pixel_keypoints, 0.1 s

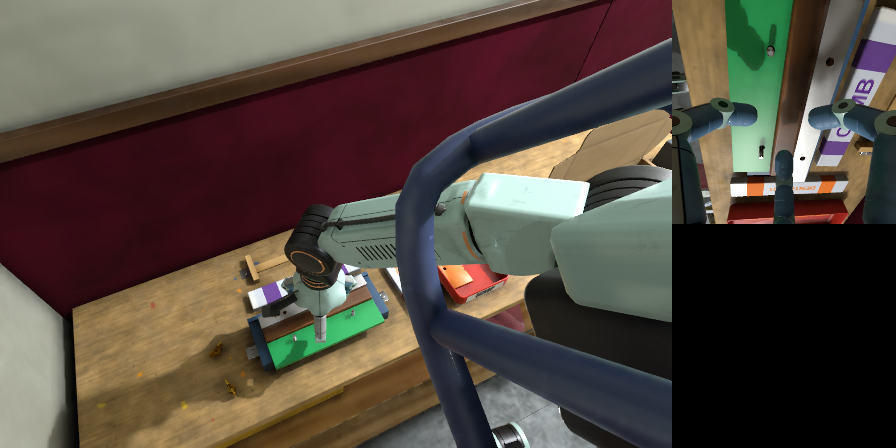R -30 160 780, -3 55 83, -5 -83 55, 49, tips 0 -34 136, 27 16 133, -27 16 133. Base. Camera 783, -3 -63 -77

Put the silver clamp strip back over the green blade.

R481581506479648508483601504t500502500i500500500m500500500
